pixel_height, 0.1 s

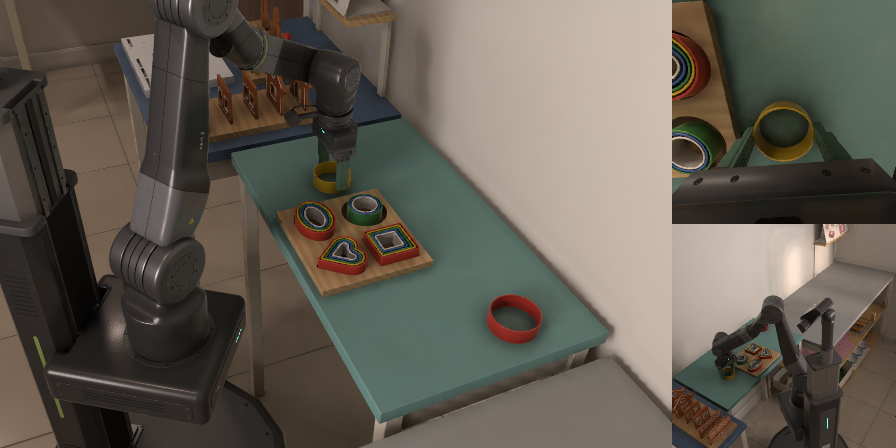R 26 851 1195, 0 100 0, -41 0 91, 76. Base. Camera 877, 3 64 77, 100 -4 0

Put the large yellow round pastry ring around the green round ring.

R334164051500500500492
